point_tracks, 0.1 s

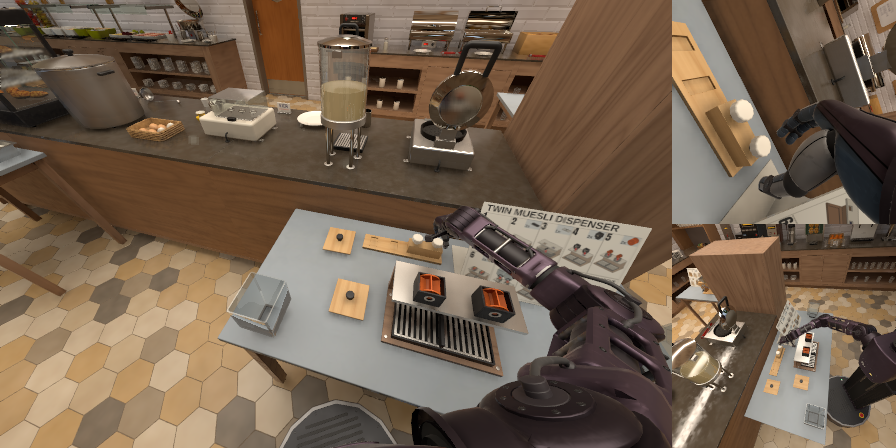R 340 45 720, 29 66 69, 0 -73 69, 48, tips 12 9 105, 20 69 105, 5 70 105, -9 34 55, -18 33 50. Base. Head -14 46. Camera 713, 0 -70 -72
0: (442.5, 211.0, 0.636)
1: (444.5, 245.4, 0.696)
2: (437.7, 229.1, 0.743)
3: (0.012, 0.009, 0.105)
4: (0.020, 0.069, 0.105)
5: (0.005, 0.070, 0.105)
6: (-0.009, 0.034, 0.055)
7: (-0.018, 0.033, 0.050)
base: (0.000, 0.000, 0.000)
head: (-0.251, 0.799)

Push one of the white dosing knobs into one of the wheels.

0: (441.3, 207.4, 0.672)
1: (442.6, 241.7, 0.728)
2: (439.4, 226.4, 0.774)
3: (0.013, 0.009, 0.104)
head: (-0.248, 0.798)
